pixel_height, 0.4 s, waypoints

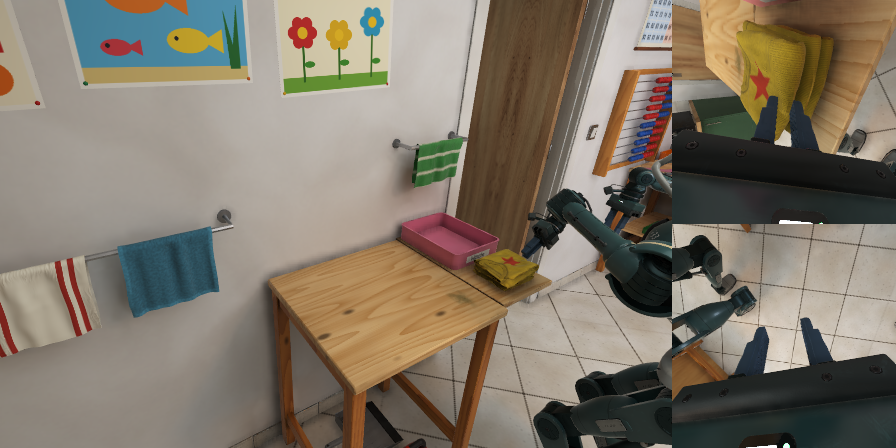R 1047 615 1279, -24 97 -4, -12 1 99, 40. L 707 683 1204, -71 62 -34, 55 79 27, 17. Base. Camera 762, 0 43 90, 100 -1 0

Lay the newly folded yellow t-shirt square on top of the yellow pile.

R610228146501500499500 L529245104507498485500 B500500500
